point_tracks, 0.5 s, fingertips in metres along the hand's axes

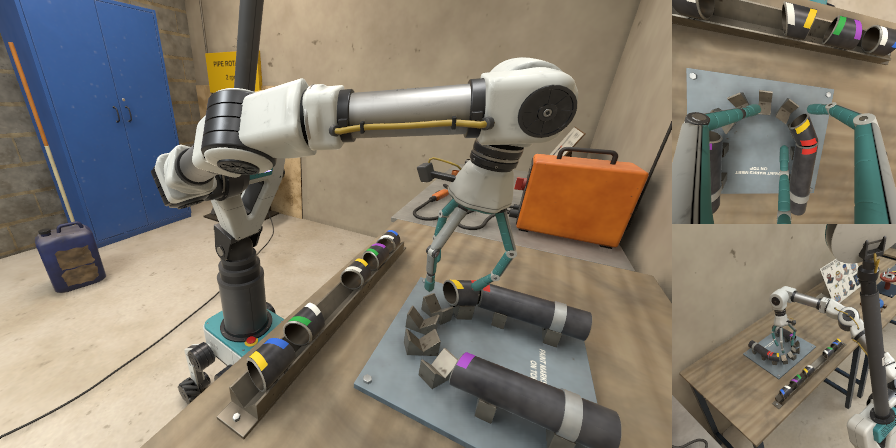R 192 88 520, -9 84 54, 80 -26 54, 80, tips 0 -47 199, 40 24 200, -40 24 199. Camera 392, 2 -92 -39
0: (470.0, 214.6, 0.455)
1: (428.1, 284.7, 0.493)
2: (463.4, 264.2, 0.547)
3 thumb: (0.000, -0.047, 0.199)
4 index: (0.040, 0.024, 0.200)
5 middle: (-0.040, 0.024, 0.199)

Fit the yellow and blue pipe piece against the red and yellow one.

0: (435.1, 213.4, 0.441)
1: (429.6, 302.1, 0.443)
2: (399.6, 265.1, 0.531)
4 index: (0.041, 0.024, 0.200)
